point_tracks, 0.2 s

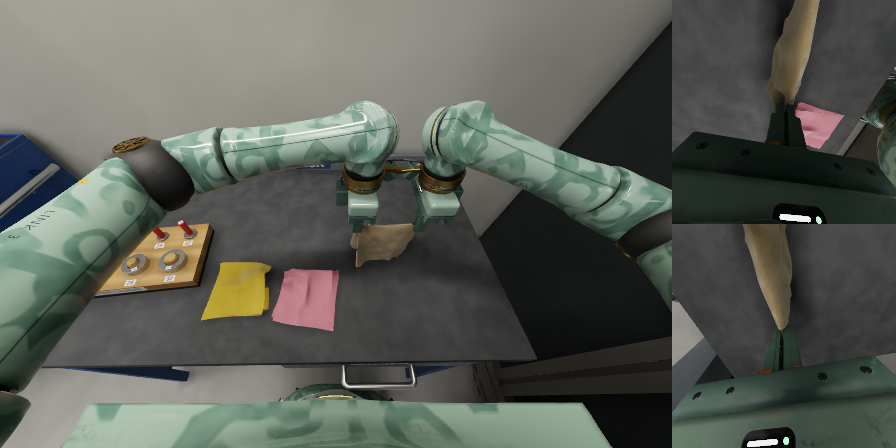R 178 2 480, 3 61 79, -1 -79 62, 2. L 45 3 480, 0 62 79, -1 79 -62, 2. Base. Head 0 52. Camera 1344, 0 -62 -79
0: (435.9, 181.3, 0.385)
1: (419.2, 228.2, 0.473)
2: (416.7, 219.9, 0.487)
10: (361.2, 181.7, 0.386)
11: (356.1, 228.5, 0.473)
12: (355.6, 220.3, 0.487)
base: (0.000, 0.000, 0.000)
head: (-0.001, 0.906)

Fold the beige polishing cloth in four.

0: (435.9, 192.9, 0.385)
1: (419.1, 237.5, 0.473)
2: (416.7, 229.1, 0.487)
10: (361.2, 193.2, 0.386)
11: (356.2, 238.4, 0.473)
12: (355.6, 229.0, 0.488)
